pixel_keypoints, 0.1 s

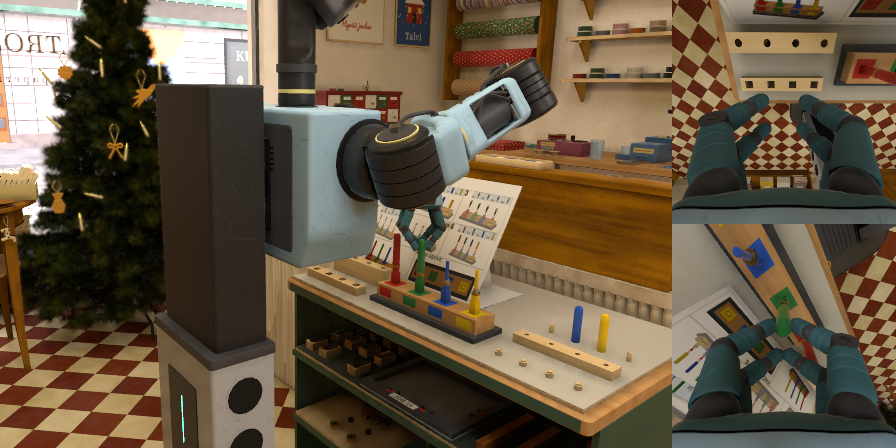R 181 40 1264, -1 97 22, -99 1 -10, 10, tips 18 -14 130, 19 13 130, -19 6 127, -19 -7 127. L 15 -33 1408, -1 98 22, 61 18 -77, 30, tips 18 23 131, 19 -23 131, -19 -23 131, -19 23 131. Base. Camera 481, 1 -97 -23

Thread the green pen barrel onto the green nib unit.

R590445497592527493583525503t500507497i500489495m500497498r500503498 L506404500511481502500476498t500501500i500500500m500500500r500500500
